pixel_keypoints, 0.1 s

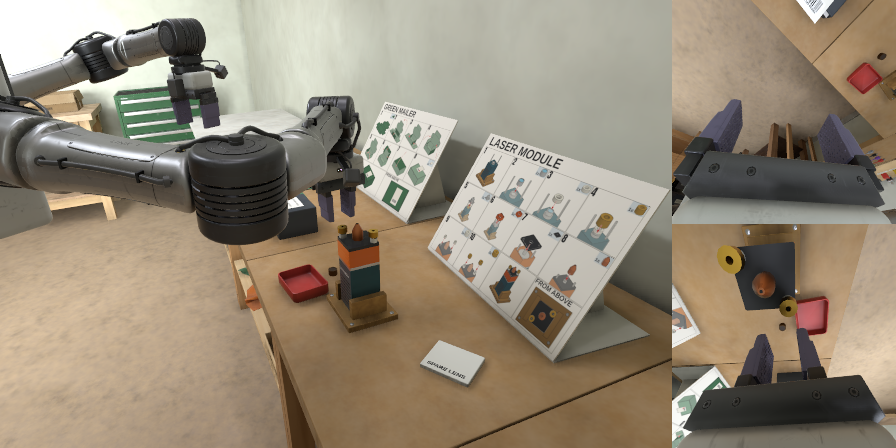R 3 -25 820, 6 91 40, -89 23 -39, 32. L -314 -236 988, 6 91 40, 77 21 -60, 94. Base. Camera 495, -6 -91 -40

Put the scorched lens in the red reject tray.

R494397541506480546489493531 L351260500 B500500500
